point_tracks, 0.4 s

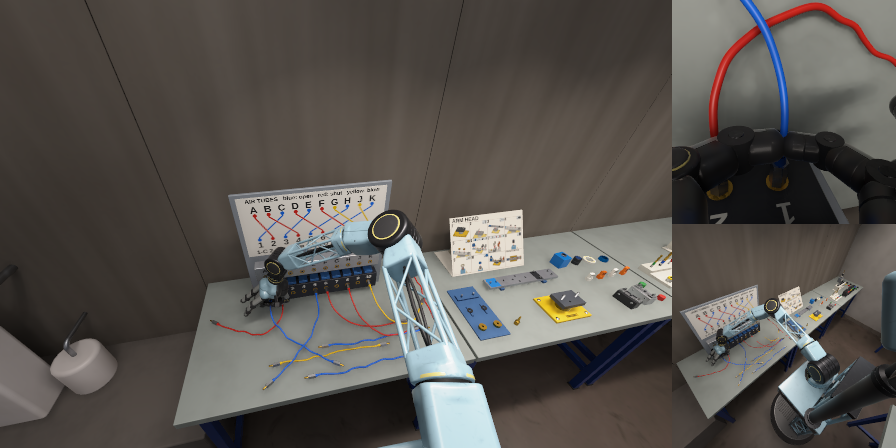R -283 349 1132, -27 76 59, -94 -6 -34, 0, tips 0 -11 157, 30 94 176, 0 7 158, -30 108 170. Base. Head -9 36. Camera 1009, 0 -81 -58
0: (272.6, 287.0, 1.062)
1: (271.4, 304.3, 1.136)
2: (266.6, 304.5, 1.129)
3: (0.000, -0.011, 0.157)
4: (0.030, 0.094, 0.176)
5: (0.000, 0.007, 0.158)
6: (-0.030, 0.108, 0.170)
base: (0.000, 0.000, 0.000)
head: (-0.151, 0.621)

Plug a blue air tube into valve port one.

0: (273.0, 286.0, 1.067)
1: (271.7, 303.3, 1.140)
2: (266.9, 303.5, 1.133)
3: (0.000, 0.004, 0.147)
5: (0.000, -0.016, 0.142)
6: (-0.030, 0.109, 0.170)
head: (-0.154, 0.622)
